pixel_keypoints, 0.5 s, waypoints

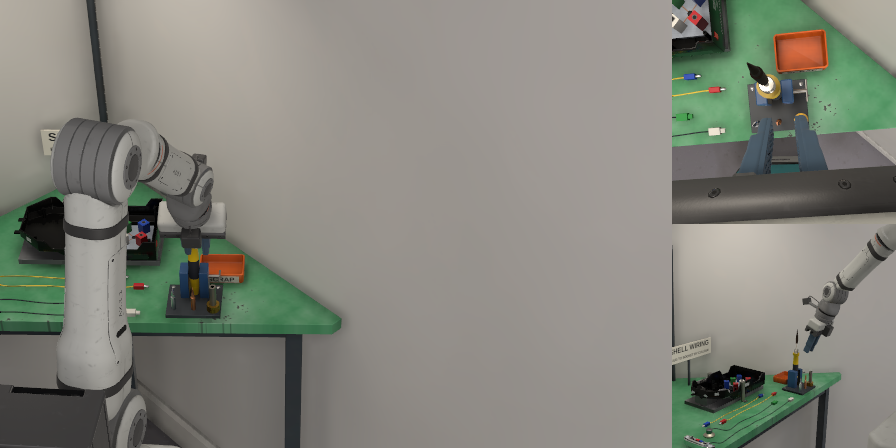R -244 40 1966, -3 49 87, 100 2 3, 20. Camera 1409, 3 -79 -62

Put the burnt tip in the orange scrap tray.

R350445502345485505367486505
